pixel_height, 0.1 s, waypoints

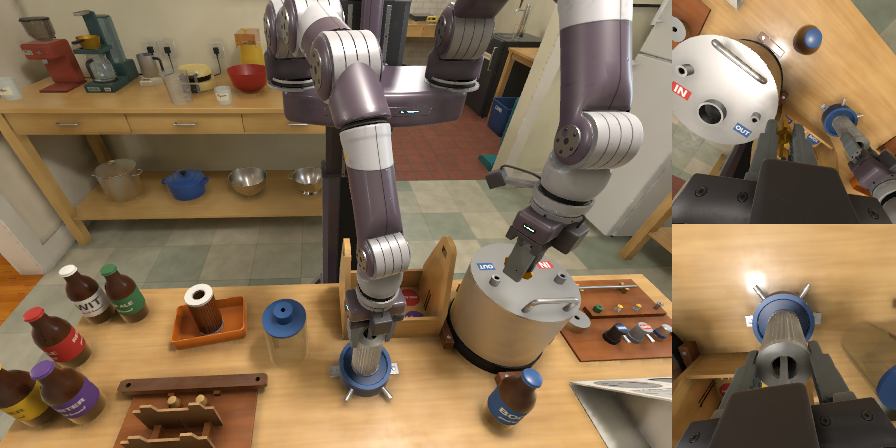R 76 550 324, 0 100 1, -98 0 -20, 55. L 308 379 347, 0 100 1, -85 1 -53, 18. Base. Camera 695, 1 64 77, 100 -2 0

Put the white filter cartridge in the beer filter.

R368336138500500500494 L518267316500501500482 B500500500
